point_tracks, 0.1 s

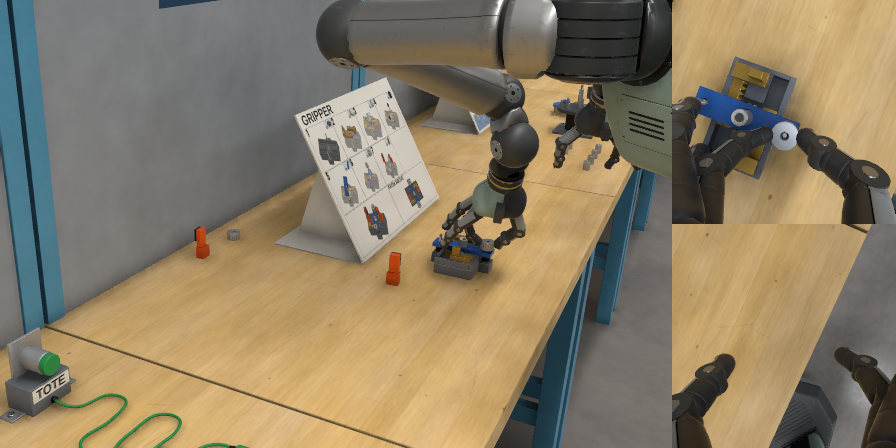R 518 -130 1645, -4 71 70, 100 2 4, 89, tips 0 -54 146, 23 103 129, 0 53 147, -23 102 129. L 279 29 1444, -4 68 73, 98 17 -10, 19, tips 0 20 144, 23 -78 145, 0 -17 146, -23 -77 145. Base. Camera 619, 4 -93 -37
0: (599.5, 114.4, 1.560)
1: (557.7, 160.3, 1.642)
2: (609.2, 161.3, 1.647)
3: (0.000, -0.054, 0.146)
4: (0.023, 0.103, 0.129)
5: (0.000, 0.053, 0.147)
6: (-0.023, 0.102, 0.129)
10: (499.9, 192.6, 1.356)
11: (497.8, 240.7, 1.442)
12: (476.5, 237.1, 1.446)
13: (0.000, 0.020, 0.144)
14: (0.023, -0.078, 0.145)
15: (0.000, -0.017, 0.146)
16: (-0.023, -0.077, 0.145)
base: (0.000, 0.000, 0.000)

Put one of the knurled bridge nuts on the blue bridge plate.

0: (599.6, 114.4, 1.560)
1: (557.8, 160.3, 1.642)
2: (609.4, 161.3, 1.647)
3: (0.000, -0.054, 0.145)
4: (0.023, 0.102, 0.129)
6: (-0.023, 0.103, 0.129)
10: (500.1, 192.7, 1.356)
11: (498.3, 240.8, 1.442)
12: (476.5, 237.1, 1.446)
14: (0.023, -0.077, 0.145)
15: (0.000, -0.018, 0.146)
16: (-0.023, -0.076, 0.145)
